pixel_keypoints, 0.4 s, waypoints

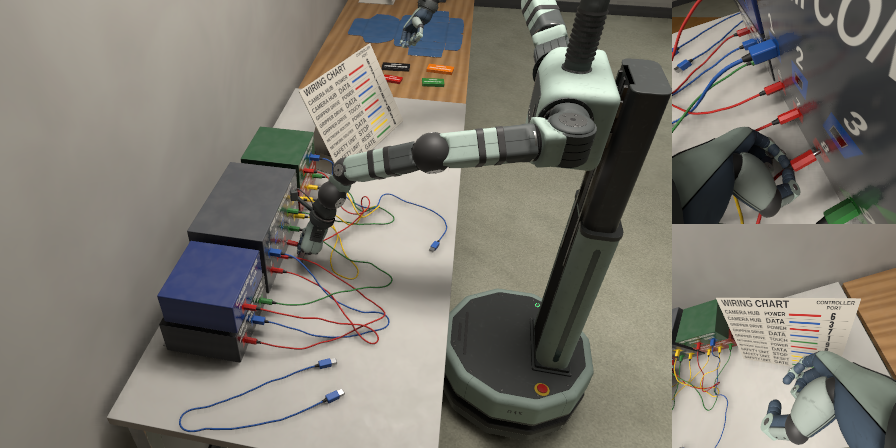R 230 -548 1741, -9 95 -30, -55 21 81, 14, tips 14 20 91, 14 58 91, 6 36 62, -8 34 55. L -97 61 1528, -38 25 89, 10 -95 30, 0, tips 14 -31 90, 16 -43 91, 5 -38 53, -8 -36 47. Base. Camera 1867, -1 -76 -65

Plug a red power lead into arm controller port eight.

R576183500578227498569237502t500500500i500501500m500500500r500500500 L477516500462526500461537500t502490495i501509494m500500500r500500500 B500500500
